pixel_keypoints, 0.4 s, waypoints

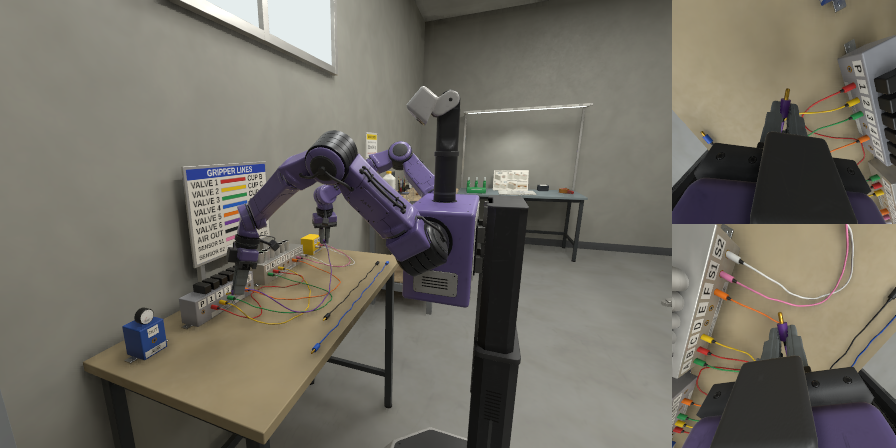R -51 69 1418, -4 89 45, 97 -8 24, 13. L -275 182 932, -21 97 10, -49 -19 85, 12. Base. Camera 521, -2 -98 -22

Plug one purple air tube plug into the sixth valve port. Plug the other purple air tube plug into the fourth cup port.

R476499490471538485474537489 L426535623420582640418586652 B500500500
